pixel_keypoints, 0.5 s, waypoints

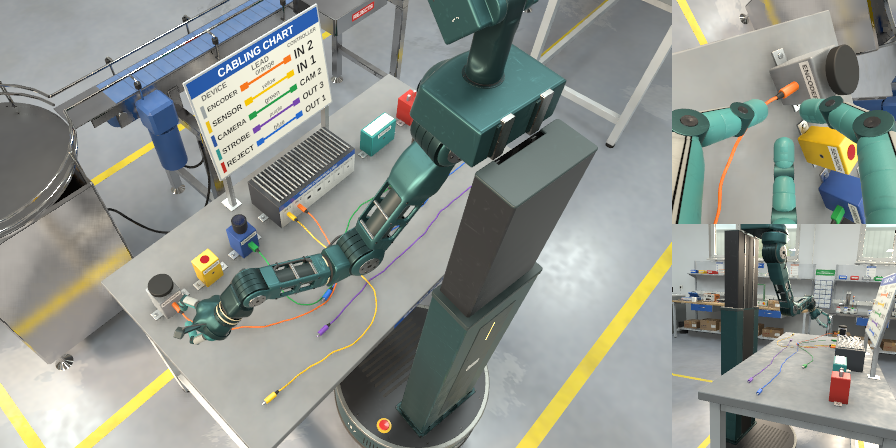R -336 211 1323, -65 5 76, 18 -96 22, 31, tips 0 -24 152, 20 12 152, -21 12 152. Base. Camera 1311, 0 -58 -82

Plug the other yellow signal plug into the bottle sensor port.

R439649501407692478398654479t500495501i506503501m495502501 B500500500
